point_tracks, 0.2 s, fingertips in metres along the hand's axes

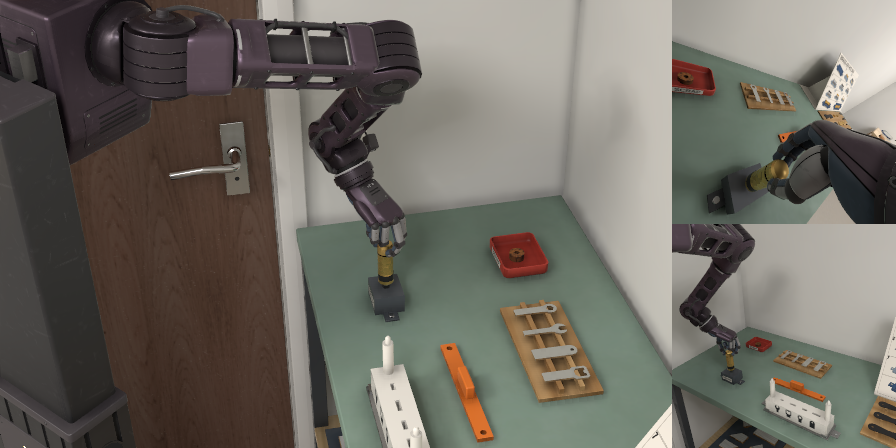R 81 34 1812, 4 82 57, 71 38 -60, 19, tips 11 22 104, 21 53 106, 5 53 105, -8 34 53, -18 33 48. Base. Camera 2041, -4 -82 -57
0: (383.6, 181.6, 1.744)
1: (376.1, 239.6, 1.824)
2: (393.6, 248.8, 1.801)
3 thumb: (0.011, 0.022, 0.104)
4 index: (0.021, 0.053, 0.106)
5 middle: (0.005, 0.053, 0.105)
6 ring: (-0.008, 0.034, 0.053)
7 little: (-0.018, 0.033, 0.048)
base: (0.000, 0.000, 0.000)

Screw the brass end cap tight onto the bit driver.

0: (384.6, 181.6, 1.745)
1: (383.3, 240.1, 1.822)
2: (387.9, 248.2, 1.803)
3 thumb: (0.014, 0.038, 0.100)
4 index: (0.019, 0.043, 0.103)
5 middle: (0.005, 0.046, 0.102)
6 ring: (-0.008, 0.034, 0.051)
7 little: (-0.017, 0.034, 0.047)
